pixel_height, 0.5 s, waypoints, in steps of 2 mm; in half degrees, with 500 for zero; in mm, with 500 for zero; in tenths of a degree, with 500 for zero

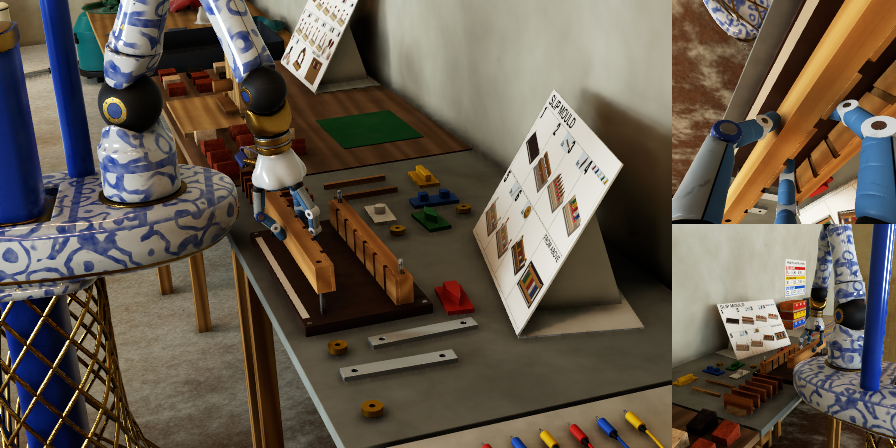R -125 682 1698, 8 99 7, 96 -9 28, 58, tips 0 -12 147, 39 29 147, -41 29 147. Base. Camera 1638, -2 37 93, 100 7 0

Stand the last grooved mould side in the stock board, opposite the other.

R289248460499501500485t500512494i500493500m501494500 B500500499
